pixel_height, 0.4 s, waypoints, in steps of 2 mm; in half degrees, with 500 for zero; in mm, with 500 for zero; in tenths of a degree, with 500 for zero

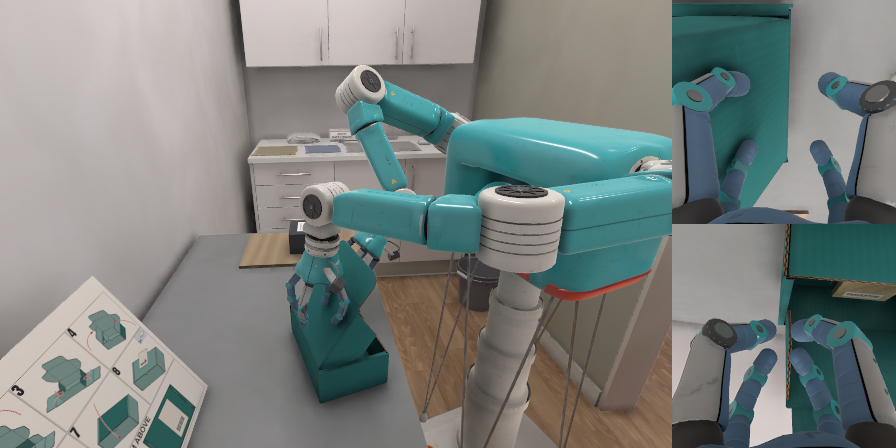R 13 443 728, -65 72 -25, -17 -45 -88, 20, tips 0 -17 123, 16 0 123, 0 16 123, -17 0 123. L -46 417 554, -13 99 -5, -41 -9 -91, 70, tips 0 42 123, 41 0 123, 0 -41 123, -41 0 123. Base. Camera 1374, -1 40 92, 100 1 0

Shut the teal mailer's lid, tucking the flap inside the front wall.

R344257473522480486494t500501499i498500499m500498499r502500498 L318312473499500503509t500505500i507500500m500495500r496500500 B500500500
